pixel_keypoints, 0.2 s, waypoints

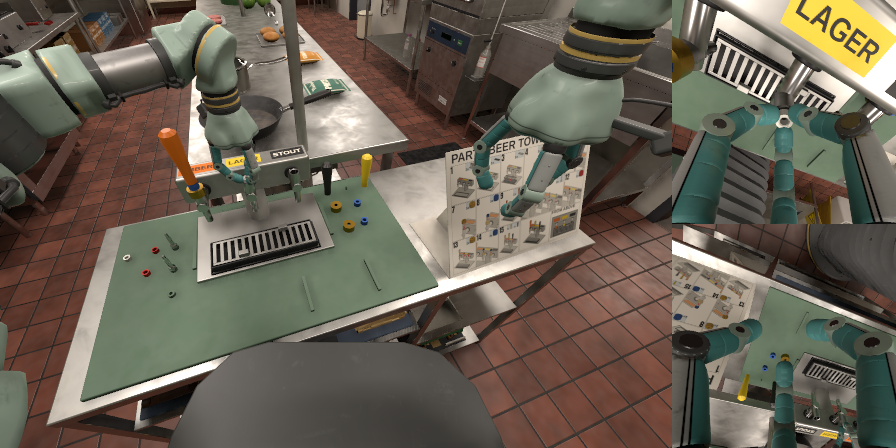R 229 -43 358, 0 67 74, -99 13 -11, 45, tips 0 -31 146, 26 16 146, -26 15 146. L -195 -104 584, 0 67 75, 21 -73 65, 11, tips 0 13 146, 11 -7 146, -12 -7 145. Base. Head 0 48. Camera 1384, 0 -67 -74

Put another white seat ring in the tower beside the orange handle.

R727313501691446500650454502t500502500i500500500m500500500 L393349503411423496407432508t500500500i500501500m500500500 B500500500 E501500
